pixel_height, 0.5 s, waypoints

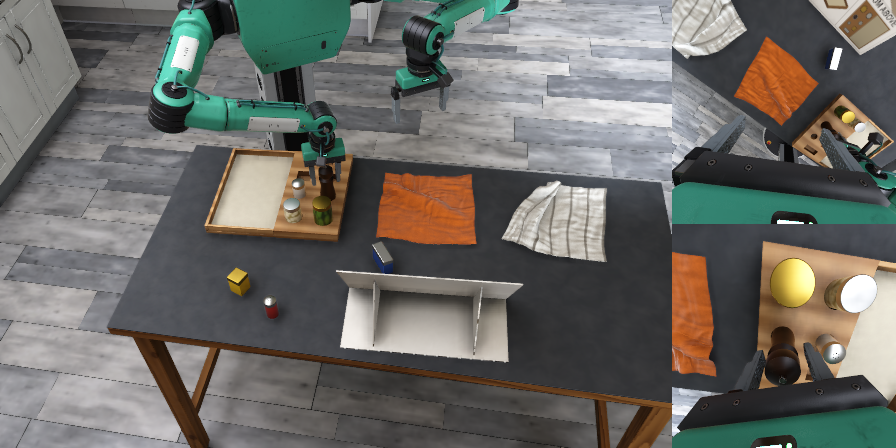R -105 1264 1329, -1 100 0, -99 -1 -17, 57. L 142 1008 1282, 0 100 0, -94 0 -33, 110. Base. Camera 1363, -4 74 67, 100 6 0

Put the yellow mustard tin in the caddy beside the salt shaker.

R322182138497510500508 L419110354 B500500500
